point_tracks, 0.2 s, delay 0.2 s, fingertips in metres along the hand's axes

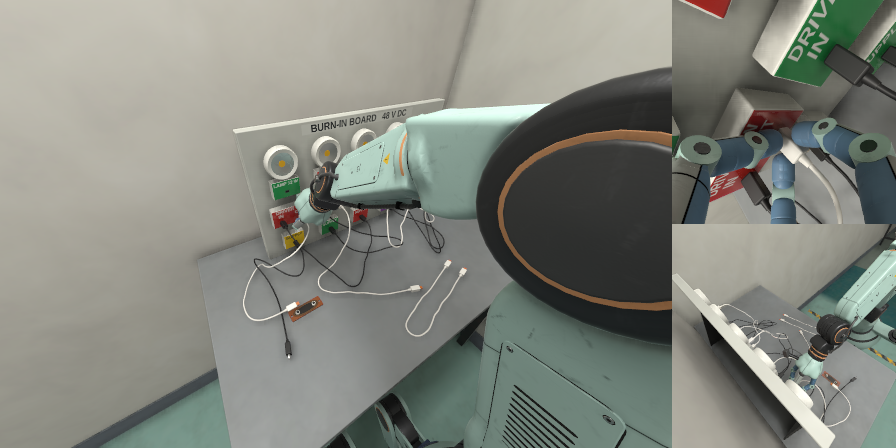R -95 -22 642, -40 20 89, 39 92 -3, 12, tips 0 -10 143, 15 7 146, -14 8 145. Base. Head -31 39. Camera 1344, 0 -78 -63
0: (315.6, 203.6, 0.535)
1: (299.8, 210.0, 0.643)
2: (304.1, 220.4, 0.642)
3 thumb: (0.000, -0.010, 0.143)
4 index: (0.015, 0.007, 0.146)
5 middle: (-0.014, 0.008, 0.145)
base: (0.000, 0.000, 0.000)
head: (-0.549, 0.679)

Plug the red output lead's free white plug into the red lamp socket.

0: (322.5, 202.3, 0.499)
1: (303.5, 206.9, 0.607)
2: (310.2, 222.9, 0.606)
3 thumb: (0.000, -0.021, 0.146)
4 index: (0.019, 0.010, 0.146)
5 middle: (-0.018, 0.011, 0.146)
head: (-0.548, 0.680)
